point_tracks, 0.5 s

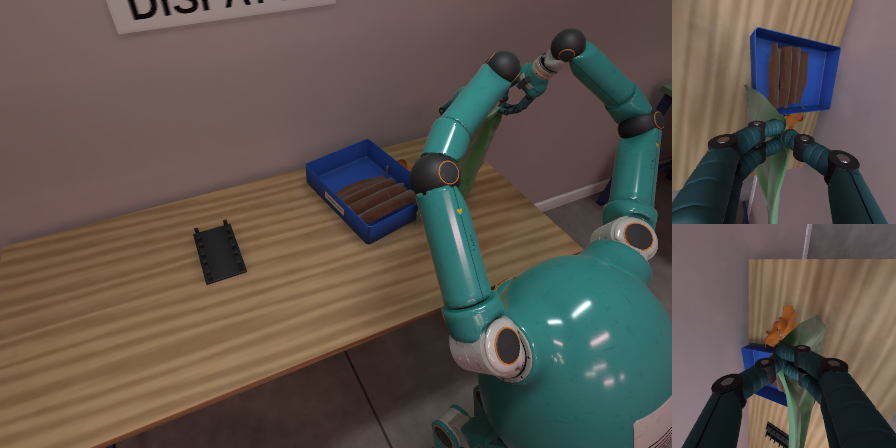R 479 -335 1167, -26 34 91, 50 85 -18, 0, tips 0 -6 145, 12 0 145, -12 5 147. L 286 -242 1071, -26 35 90, -50 -85 18, 0, tips 0 7 144, 12 -8 145, -12 -8 145. Base. Camera 977, 1 -69 -72
0: (533.0, 77.1, 1.059)
1: (501.7, 102.2, 1.169)
2: (505.8, 107.8, 1.165)
3: (0.000, -0.006, 0.145)
4: (0.012, 0.000, 0.145)
5: (-0.012, 0.005, 0.147)
10: (470.4, 101.9, 0.963)
11: (442.7, 127.1, 1.073)
12: (447.0, 133.2, 1.069)
13: (0.000, 0.007, 0.144)
14: (0.012, -0.008, 0.145)
15: (-0.012, -0.008, 0.145)
base: (0.000, 0.000, 0.000)

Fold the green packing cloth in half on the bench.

0: (532.1, 88.6, 1.076)
1: (502.6, 114.4, 1.185)
2: (506.8, 119.7, 1.181)
3: (0.000, 0.001, 0.142)
4: (0.012, -0.002, 0.144)
5: (-0.012, -0.002, 0.144)
10: (470.4, 114.3, 0.981)
11: (444.5, 139.9, 1.090)
12: (448.9, 145.8, 1.085)
13: (0.000, 0.003, 0.142)
14: (0.012, -0.006, 0.144)
15: (-0.012, -0.003, 0.144)
